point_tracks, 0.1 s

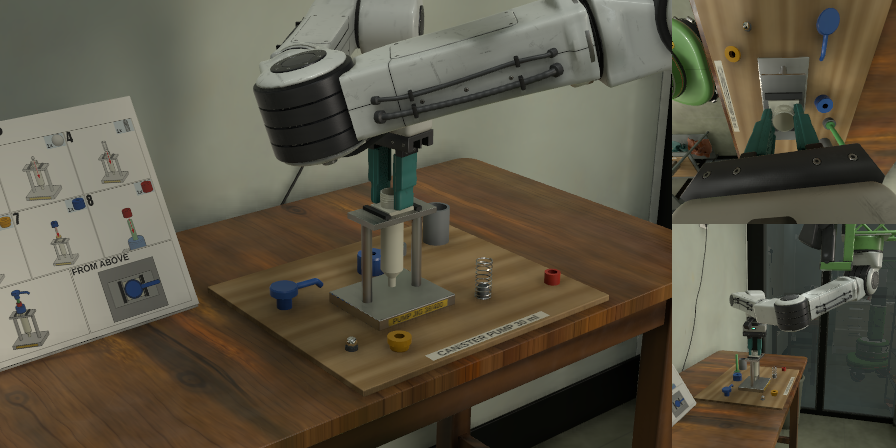R 72 -37 1438, 1 93 37, -72 -25 65, 28. Base. Camera 663, -1 -93 -37
0: (391.6, 104.6, 1.393)
1: (405.4, 198.9, 1.422)
2: (377.2, 190.1, 1.453)
base: (0.000, 0.000, 0.000)

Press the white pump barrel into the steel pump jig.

0: (391.4, 114.0, 1.397)
1: (402.2, 206.8, 1.430)
2: (380.1, 199.8, 1.455)
